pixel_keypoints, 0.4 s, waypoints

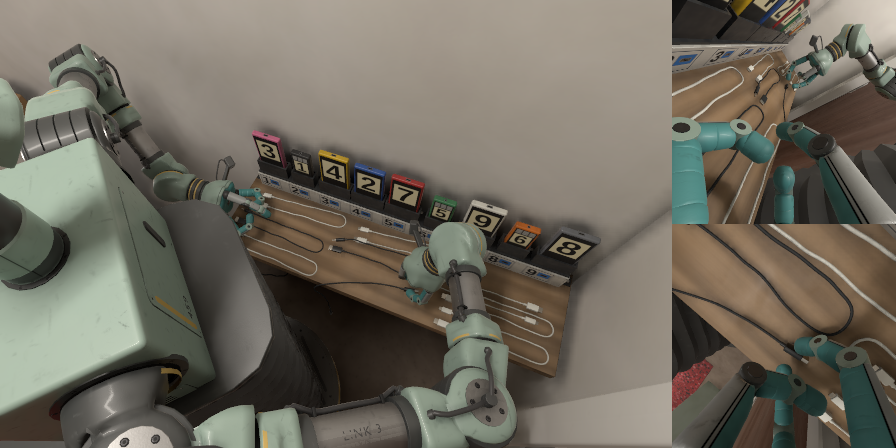R 161 133 904, -20 40 89, 95 31 8, 30, tips 0 28 103, 18 10 147, -18 10 146. L -167 -24 947, 95 32 -5, 7 -35 -93, 10, tips 0 -1 147, 16 -9 109, -17 -10 108. Base. Camera 1705, -5 -48 -88

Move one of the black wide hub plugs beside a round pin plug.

R592571525t500500500i500500500m500500500 L381459500428481504429486497t500500500i500500500m500500500 B500500500
